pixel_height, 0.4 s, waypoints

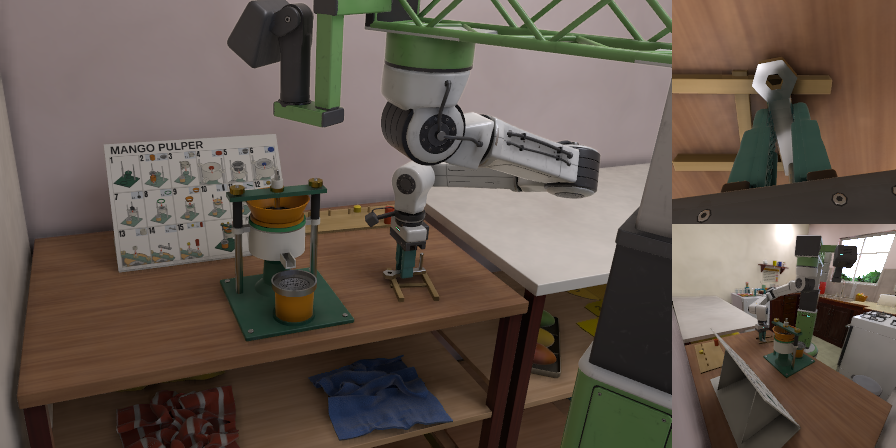R 187 678 1315, 0 100 0, -31 0 95, 18. Base. Camera 703, 2 40 92, 100 -4 0

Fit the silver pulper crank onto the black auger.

R404264038500500500482 B500500500
